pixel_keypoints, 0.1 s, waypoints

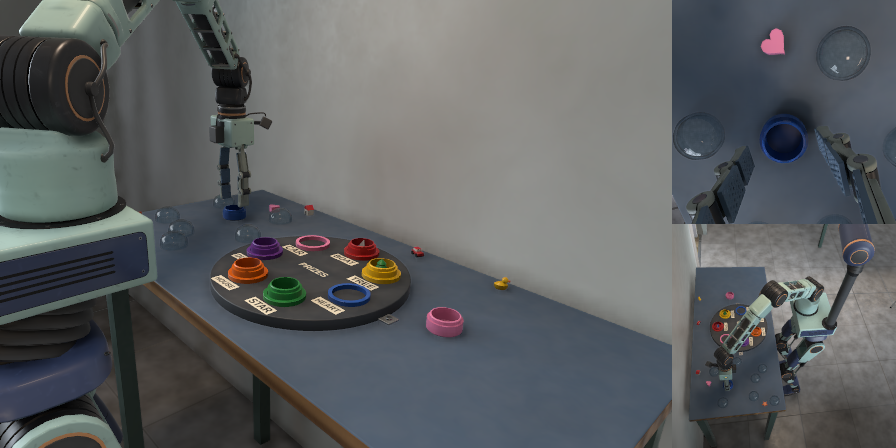R -242 -71 1253, -4 94 33, 66 27 -70, 68. Base. Camera 412, 4 -94 -33

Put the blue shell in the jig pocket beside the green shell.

R397390505389459505408472505 B500499500
